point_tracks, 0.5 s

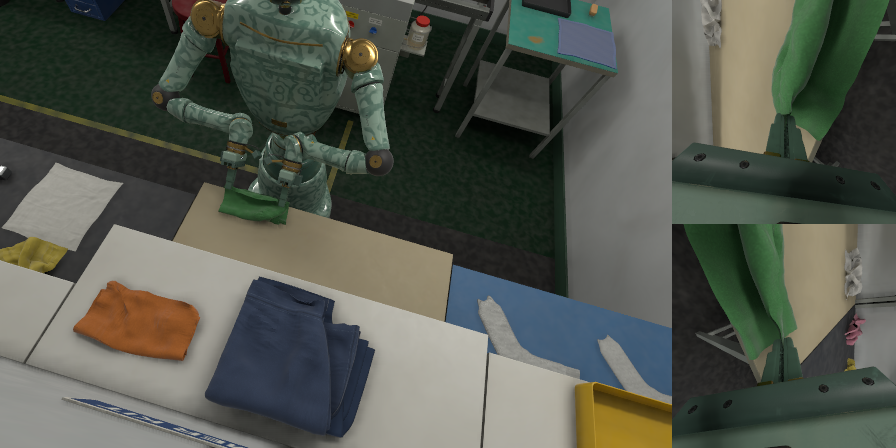R -379 -136 1312, -26 94 23, -10 21 -97, 3. L -189 -73 1306, -27 93 24, 10 -22 97, 3. Base. Camera 1198, 10 -45 -89
0: (234.9, 151.3, 1.285)
1: (229.5, 184.2, 1.323)
2: (227.1, 184.9, 1.301)
10: (289.6, 169.4, 1.277)
11: (282.2, 201.7, 1.317)
12: (280.6, 202.8, 1.295)
base: (0.000, 0.000, 0.000)

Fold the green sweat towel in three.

0: (239.4, 151.4, 1.329)
1: (232.5, 183.8, 1.352)
2: (230.5, 183.7, 1.331)
10: (291.8, 169.2, 1.321)
11: (283.6, 201.3, 1.344)
12: (282.4, 201.5, 1.324)
